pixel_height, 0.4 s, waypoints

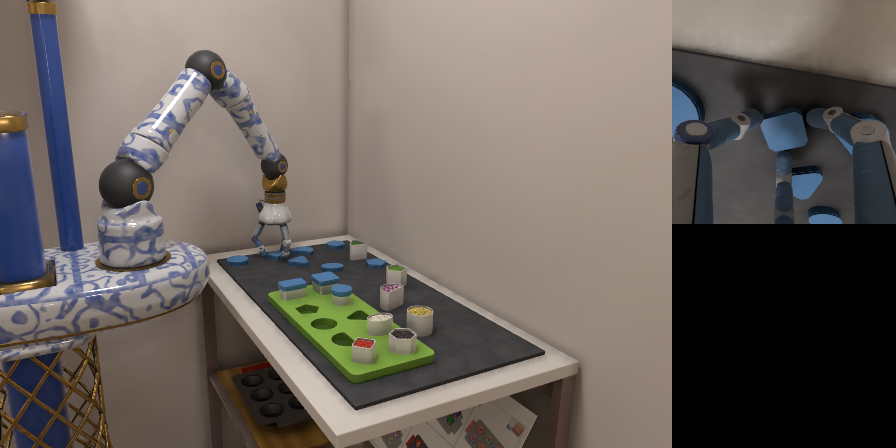R -169 518 1571, 0 100 0, 99 0 11, 54, tips 0 -35 146, 30 17 146, -31 18 146. Base. Camera 542, 0 27 96, 100 0 0

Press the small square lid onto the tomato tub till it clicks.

R276252023500500500493t500504500i496498500m504498500 B500500500
